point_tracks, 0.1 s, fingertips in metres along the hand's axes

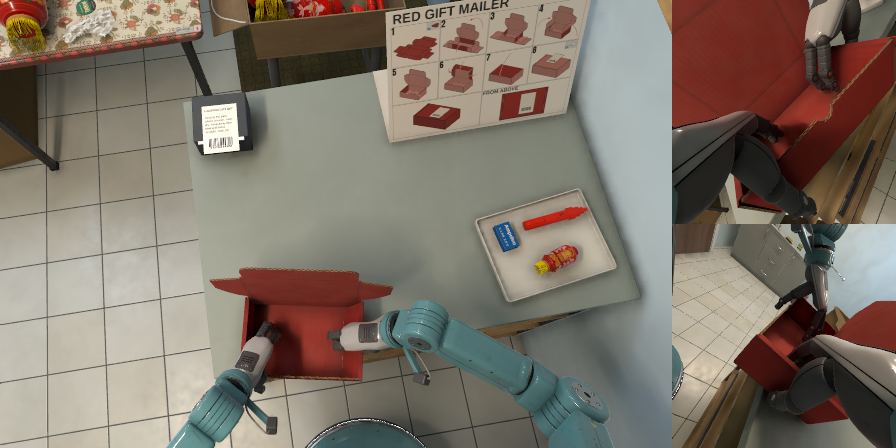R 45 241 1109, 0 30 95, -100 -4 1, 35, tips 15 31 125, 22 80 125, 4 81 125. L -136 273 1103, 10 31 94, -23 93 -29, 96, tips 16 8 123, 22 -106 124, 4 -106 125. Base. Camera 1952, 0 -30 -95
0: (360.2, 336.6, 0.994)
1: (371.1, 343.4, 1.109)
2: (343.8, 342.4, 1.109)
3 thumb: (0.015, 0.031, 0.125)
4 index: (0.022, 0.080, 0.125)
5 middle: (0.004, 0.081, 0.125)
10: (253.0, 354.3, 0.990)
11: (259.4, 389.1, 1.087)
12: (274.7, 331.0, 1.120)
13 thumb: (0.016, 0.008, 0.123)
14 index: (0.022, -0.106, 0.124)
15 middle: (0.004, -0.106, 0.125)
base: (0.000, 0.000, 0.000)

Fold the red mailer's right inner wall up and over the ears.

0: (360.3, 336.2, 0.996)
1: (370.4, 343.0, 1.110)
2: (344.9, 342.1, 1.110)
3 thumb: (0.015, 0.034, 0.125)
4 index: (0.022, 0.079, 0.125)
10: (253.3, 354.3, 1.001)
11: (259.9, 389.2, 1.094)
12: (273.7, 337.5, 1.130)
14 index: (0.022, -0.107, 0.124)
15 middle: (0.003, -0.093, 0.127)
